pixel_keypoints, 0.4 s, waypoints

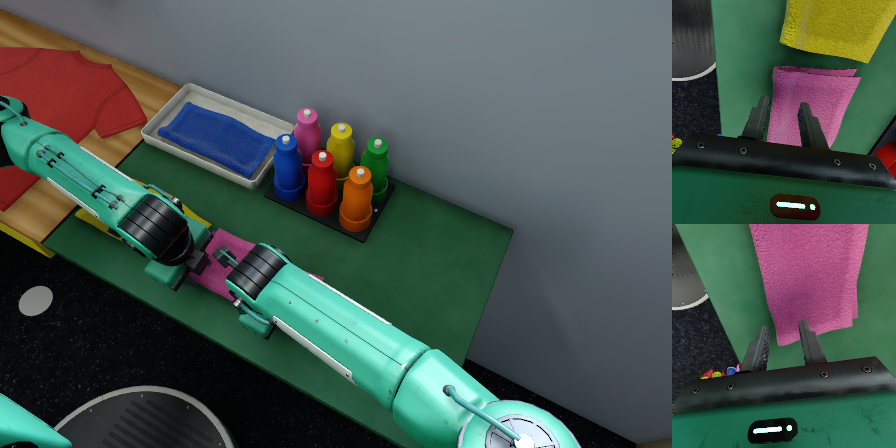R -99 157 820, 1 41 91, 47 -80 36, 35. L -253 86 858, 3 40 92, 47 -81 34, 36. Base. Camera 841, 4 -51 -86

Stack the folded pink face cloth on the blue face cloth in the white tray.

R436619541436664536452624535 L344548540373562535357599535 B500500500
